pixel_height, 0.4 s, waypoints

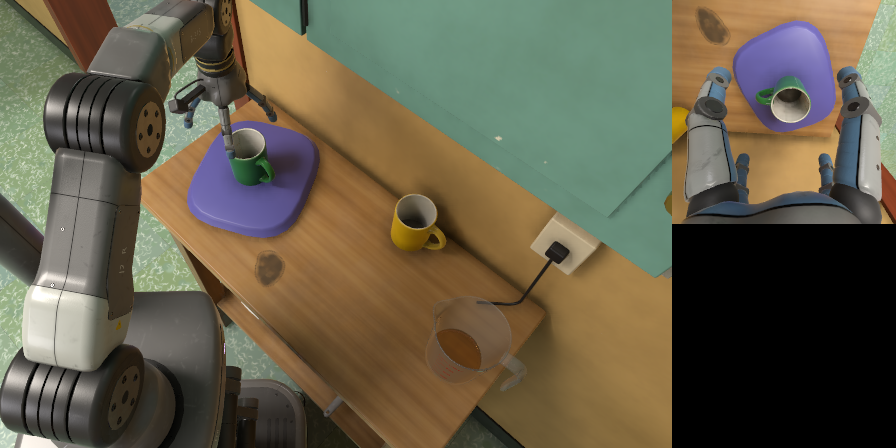R -170 695 601, 1 100 0, -11 0 99, 126, tips 0 -73 123, 73 0 123, 0 73 123, -73 0 123. Camera 918, 2 87 49, 100 -2 0

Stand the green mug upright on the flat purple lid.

done
